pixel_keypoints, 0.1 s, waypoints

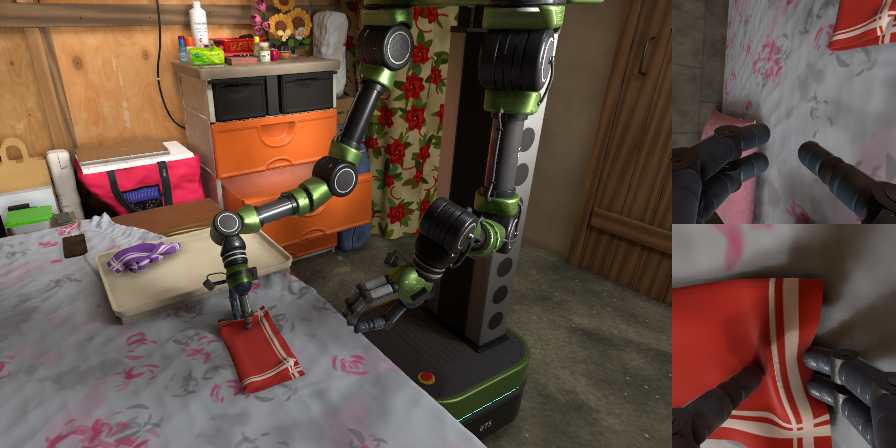R -232 241 1171, 5 94 32, -45 -26 85, 30, tips 0 -24 146, 12 22 147, -12 24 146. L 38 173 829, -83 56 2, 46 66 60, 20, tips 0 19 145, 12 -18 146, -12 -18 146. Base. Camera 1192, 0 -91 -41

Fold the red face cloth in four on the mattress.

R402578502411648502406638497t500504500i500495500m500496500 L575587499525652502514632498t500500500i500500500m500500500 B500500500
